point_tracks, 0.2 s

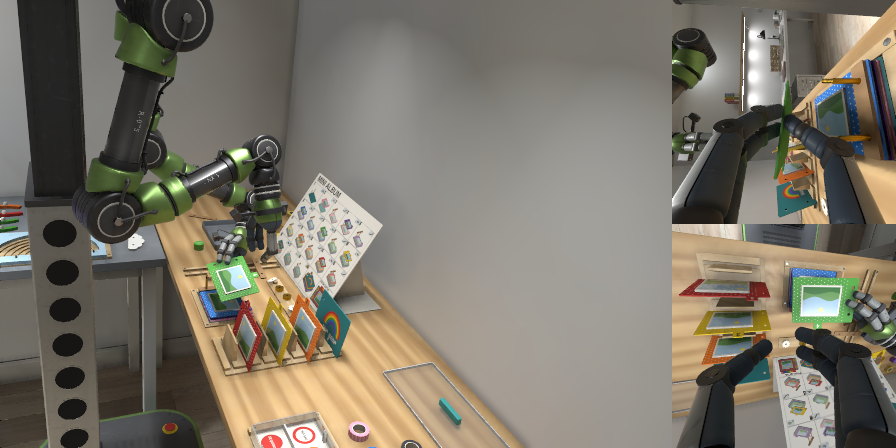R -176 63 1324, -21 78 59, -49 -60 63, 25, tips 0 -22 146, 12 20 147, -12 21 147. L -301 103 1526, -21 45 -87, -4 88 47, 0, tips 0 7 145, 12 -8 147, -12 -6 147. Base. Camera 1629, 12 -91 -39
0: (266.8, 208.9, 1.253)
1: (263.7, 255.8, 1.310)
2: (255.9, 243.7, 1.338)
3: (0.000, -0.022, 0.146)
4: (0.012, 0.020, 0.147)
5: (-0.012, 0.021, 0.147)
10: (239.4, 239.9, 1.630)
11: (223.9, 264.3, 1.531)
12: (223.4, 258.0, 1.522)
13: (0.000, 0.007, 0.145)
14: (0.012, -0.008, 0.147)
15: (-0.012, -0.006, 0.147)
base: (0.000, 0.000, 0.000)

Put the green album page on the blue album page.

0: (267.0, 208.9, 1.253)
1: (263.9, 255.9, 1.310)
2: (256.0, 243.7, 1.338)
4: (0.012, 0.021, 0.147)
10: (233.6, 247.8, 1.632)
11: (216.7, 269.1, 1.527)
12: (217.5, 262.7, 1.519)
13: (0.000, -0.003, 0.141)
14: (0.012, 0.001, 0.143)
15: (-0.012, 0.003, 0.142)
